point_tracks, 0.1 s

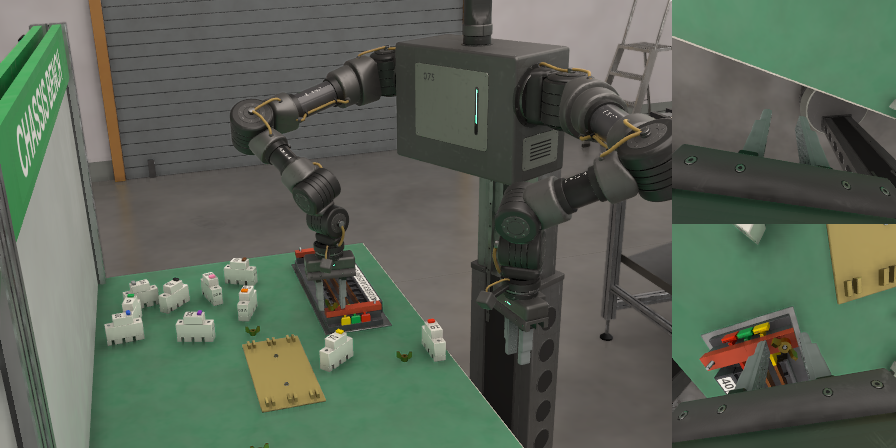R -11 183 1856, 4 93 35, -99 10 -14, 38. L 333 234 1470, 4 93 35, -36 -32 88, 31. Base. Camera 895, -4 -93 -35
0: (328.1, 254.2, 1.814)
1: (342.8, 300.5, 1.860)
2: (318.0, 303.3, 1.852)
10: (518.8, 291.4, 1.428)
11: (508.6, 344.3, 1.493)
12: (524.2, 357.0, 1.448)
base: (0.000, 0.000, 0.000)

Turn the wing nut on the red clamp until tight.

0: (327.9, 254.5, 1.812)
1: (336.1, 301.5, 1.857)
2: (324.5, 302.8, 1.853)
10: (519.1, 291.9, 1.427)
11: (508.9, 344.8, 1.492)
12: (524.5, 357.5, 1.447)
